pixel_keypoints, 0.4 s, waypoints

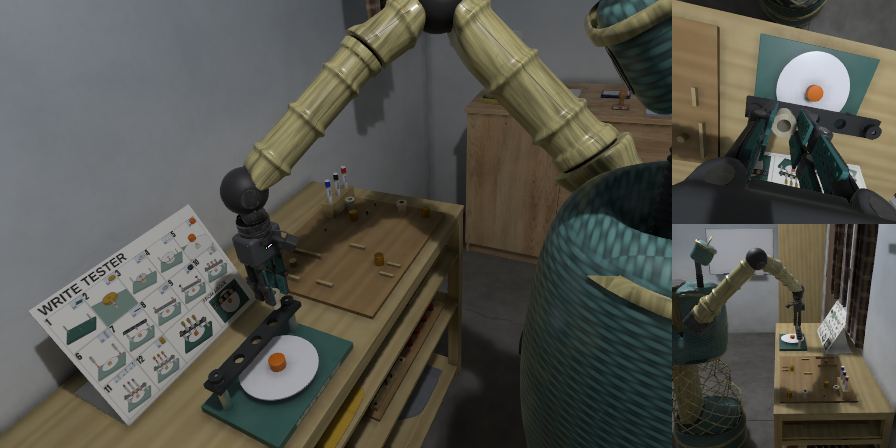R -134 134 966, 13 84 52, -60 49 -63, 27. Base. Camera 794, -13 -84 -53

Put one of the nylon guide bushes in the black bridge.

R383573430402642426395651443 B500500500
